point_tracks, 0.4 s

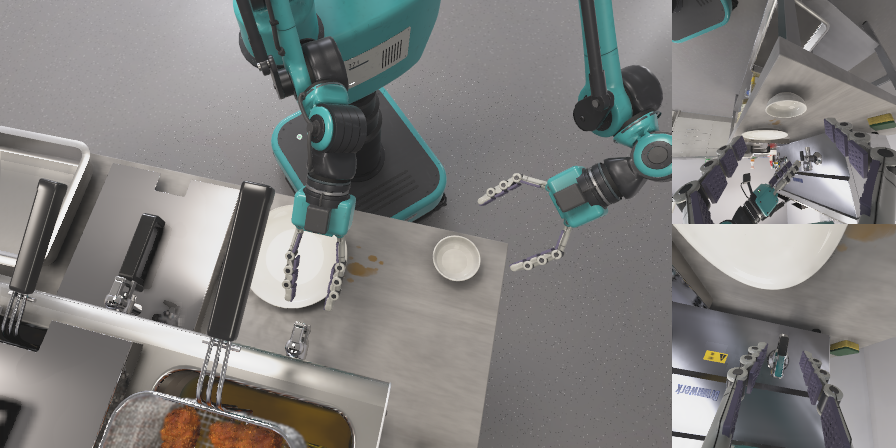R -39 106 781, -16 93 33, 97 21 -14, 50. L 273 16 844, -70 43 57, 38 90 -21, 108. Camera 911, -6 -33 -94
0: (321.4, 219.4, 0.741)
1: (288.4, 286.2, 0.786)
2: (331.8, 296.6, 0.776)
10: (566.4, 200.4, 0.776)
11: (514.9, 267.8, 0.831)
12: (480.8, 198.9, 0.858)

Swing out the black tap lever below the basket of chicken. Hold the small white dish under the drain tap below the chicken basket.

0: (321.5, 219.2, 0.741)
1: (288.5, 286.0, 0.785)
2: (331.9, 296.5, 0.776)
10: (561.1, 208.9, 0.783)
11: (508.7, 275.3, 0.833)
12: (480.6, 206.5, 0.876)
